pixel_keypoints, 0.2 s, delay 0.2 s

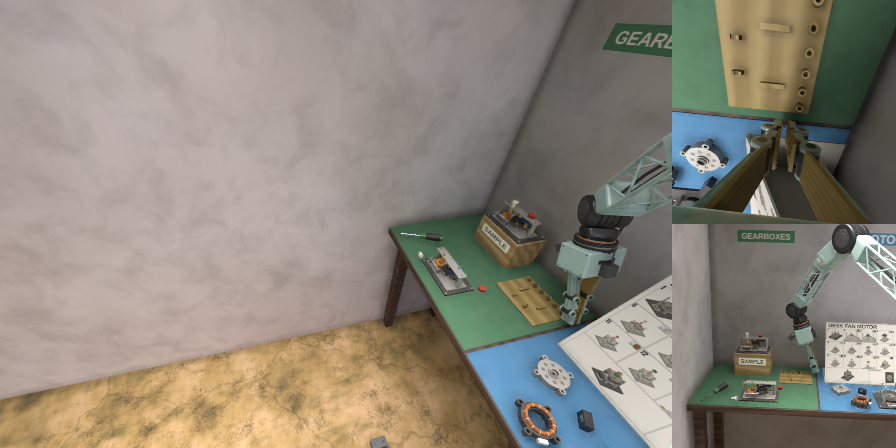R 725 282 807, 6 93 35, 98 -12 14, 8. Camera 1598, 0 -77 -63

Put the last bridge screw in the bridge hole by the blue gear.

R713581497700633496710630497
